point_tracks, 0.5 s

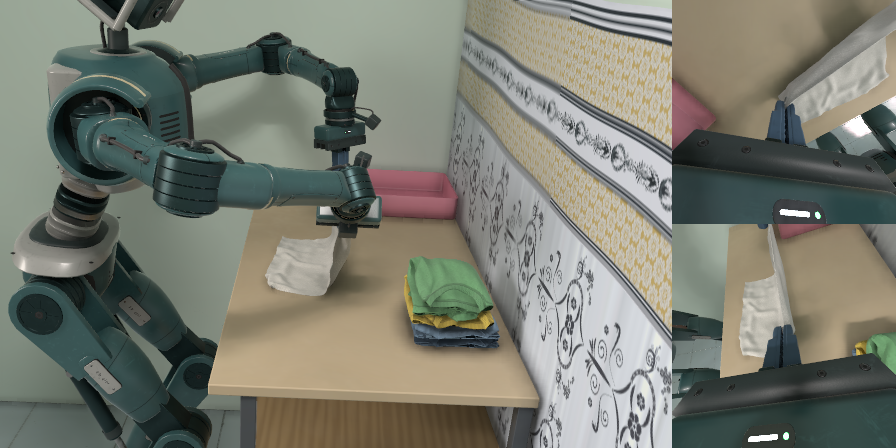R 17 4 1339, -5 28 96, 100 6 4, 2. L 10 -99 1567, 1 95 30, -74 21 -64, 2. Base. Camera 646, 6 -93 -37
0: (348.6, 205.6, 1.224)
1: (338.4, 225.0, 1.339)
2: (349.9, 225.6, 1.340)
10: (339.0, 123.3, 1.531)
11: (335.9, 178.7, 1.560)
12: (343.2, 177.0, 1.574)
base: (0.000, 0.000, 0.000)

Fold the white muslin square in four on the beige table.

0: (349.6, 210.5, 1.230)
1: (341.5, 231.5, 1.343)
2: (352.2, 232.1, 1.343)
10: (345.5, 132.5, 1.538)
11: (343.3, 187.4, 1.568)
12: (349.8, 185.6, 1.581)
